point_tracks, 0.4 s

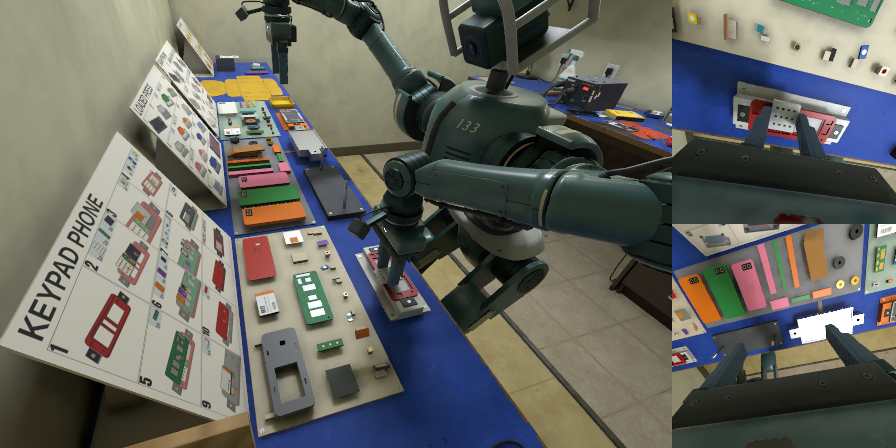R -151 -404 875, -5 81 59, -30 -58 76, 110. L 99 90 620, -5 80 60, -31 -59 75, 36. Base. Camera 480, 5 -80 -59
0: (276.5, 20.4, 0.804)
1: (283.1, 78.5, 0.826)
2: (275.1, 67.6, 0.925)
10: (397.9, 219.6, 0.548)
11: (381.1, 260.4, 0.641)
12: (393.7, 280.7, 0.599)
base: (0.000, 0.000, 0.000)

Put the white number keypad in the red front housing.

0: (276.5, 20.3, 0.804)
1: (283.1, 78.4, 0.826)
2: (275.1, 67.5, 0.924)
10: (410.9, 226.2, 0.544)
11: (392.7, 266.7, 0.636)
12: (405.9, 287.0, 0.595)
